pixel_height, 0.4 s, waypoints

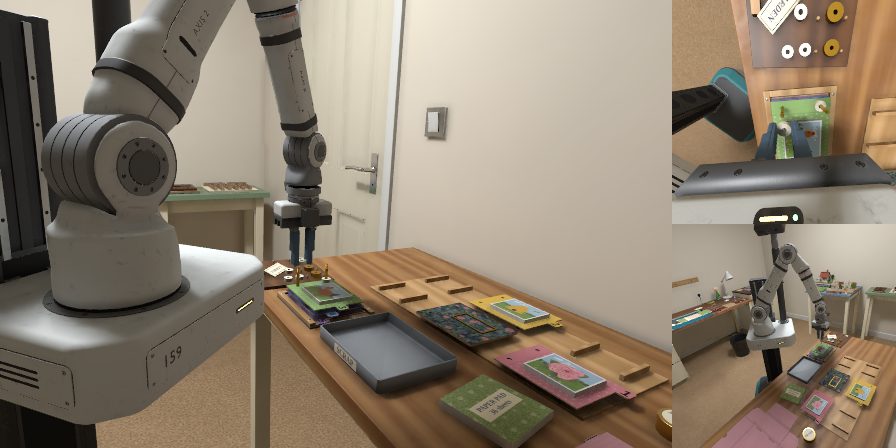R -60 268 865, 0 100 1, 88 0 48, 19. Base. Camera 363, 1 22 98, 100 -4 0

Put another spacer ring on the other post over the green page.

R299259090500500500492 B500500500
